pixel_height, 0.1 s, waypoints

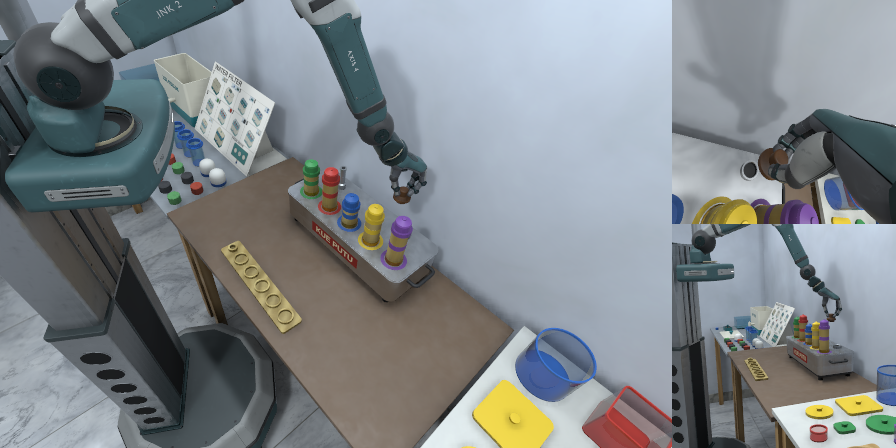R 208 611 719, -1 100 0, 96 1 28, 15, tips 15 31 124, 23 62 126, 6 61 125. Camera 900, 4 72 69, 100 -6 0

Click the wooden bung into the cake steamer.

R407215199500493500486t502517494i498490497m500493497
